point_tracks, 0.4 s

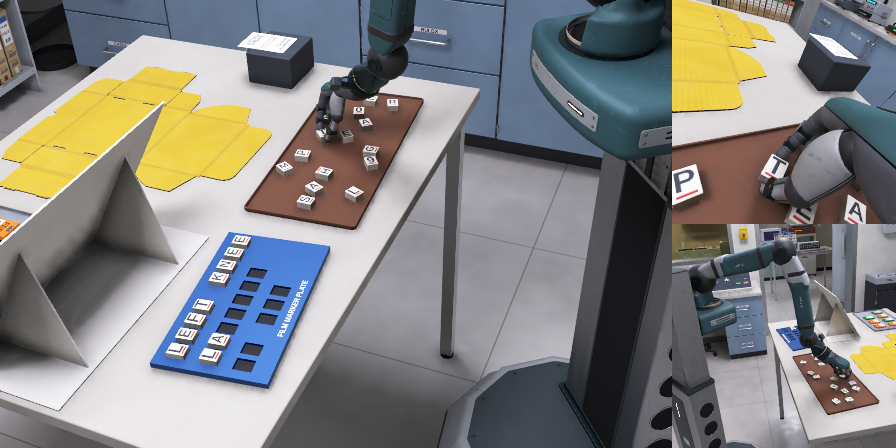R -23 -188 1758, -29 84 47, -39 -55 74, 14, tips 15 27 125, 15 68 125, 6 43 74. Base. Camera 937, -5 -79 -61
0: (340.8, 74.6, 1.702)
1: (326.7, 133.4, 1.746)
2: (320.3, 125.5, 1.771)
3: (0.015, 0.027, 0.125)
4: (0.015, 0.068, 0.125)
5: (0.006, 0.043, 0.074)
base: (0.000, 0.000, 0.000)

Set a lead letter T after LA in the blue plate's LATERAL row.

0: (340.5, 71.9, 1.699)
1: (324.9, 129.1, 1.747)
2: (321.2, 124.5, 1.762)
3: (0.016, 0.038, 0.122)
4: (0.017, 0.058, 0.123)
5: (0.006, 0.043, 0.071)
